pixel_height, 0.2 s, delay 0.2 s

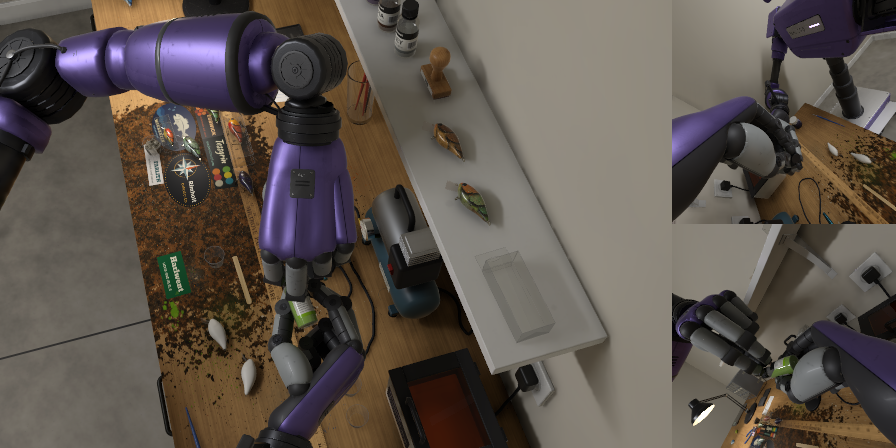R -51 1121 533, -35 0 94, 94 0 35, 0, tips 28 77 211, 40 94 216, 10 94 214, -18 75 98, -39 73 89. L -56 1055 540, 1 100 -3, 5 3 100, 0, tips 19 -76 213, 39 -87 215, 11 -95 217, -18 -75 98, -39 -74 89. Camera 1366, 1 86 51, 100 -1 0

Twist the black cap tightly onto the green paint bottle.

R294290246500500500500t501510497i499491498m500494499r500500500l501500500 L291268309500500501500t508501502i501492503m500503500r500502509l501503508
